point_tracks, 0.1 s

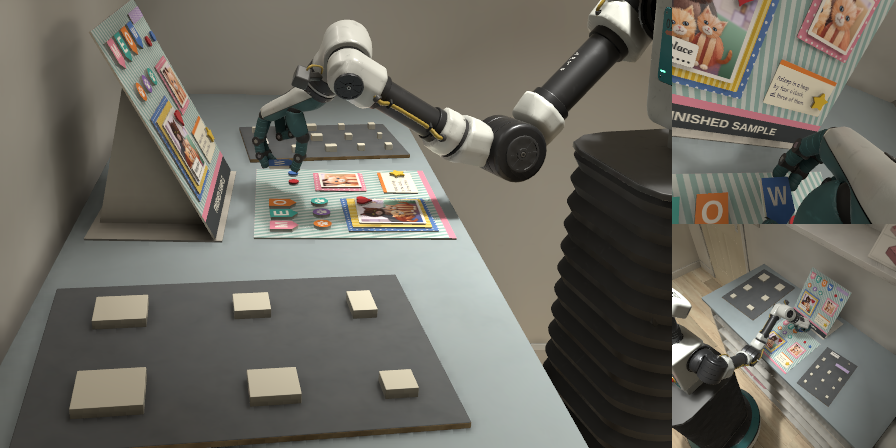R -89 -103 1371, -4 92 39, -87 -22 44, 35, tips 15 22 124, 24 74 126, 6 71 125, -10 41 59, -21 41 53. Base. Camera 506, 4 -92 -39
0: (281.8, 89.0, 1.324)
1: (295.3, 163.6, 1.359)
2: (267.0, 157.4, 1.383)
3: (0.015, 0.022, 0.124)
4: (0.024, 0.074, 0.126)
5: (0.006, 0.071, 0.125)
6: (-0.010, 0.041, 0.059)
7: (-0.021, 0.041, 0.053)
base: (0.000, 0.000, 0.000)

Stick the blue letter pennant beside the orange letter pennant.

0: (281.9, 89.1, 1.325)
1: (291.6, 162.9, 1.363)
2: (270.9, 158.3, 1.381)
3: (0.016, 0.027, 0.123)
4: (0.023, 0.070, 0.125)
5: (0.006, 0.069, 0.124)
